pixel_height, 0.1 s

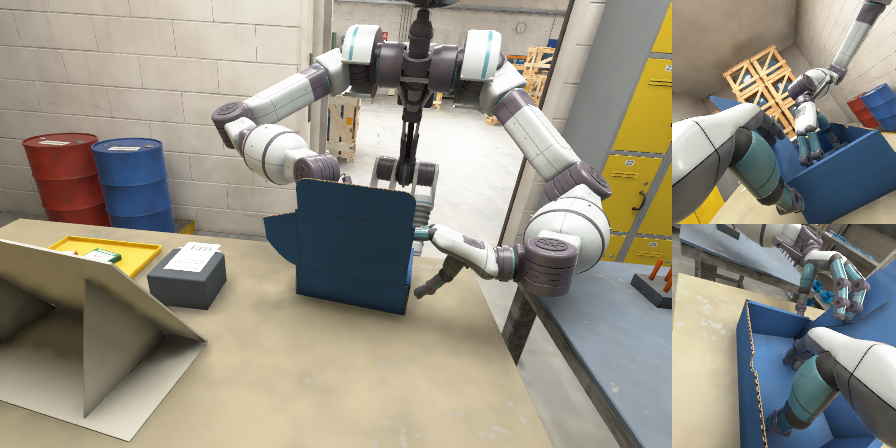R 63 476 707, 0 100 -1, 66 -1 -75, 89, tips 21 3 153, 29 113 155, 6 113 154. L 162 390 605, -69 70 17, 68 71 -18, 98, tips 21 1 153, 30 -117 155, 7 -118 154. Base. Camera 498, 3 44 90, 100 -6 0

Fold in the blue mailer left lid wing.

R349277009501500499499t504502500i501499500m499505501 L412264107500499500501t500500500i500500500m498499501 B500500500
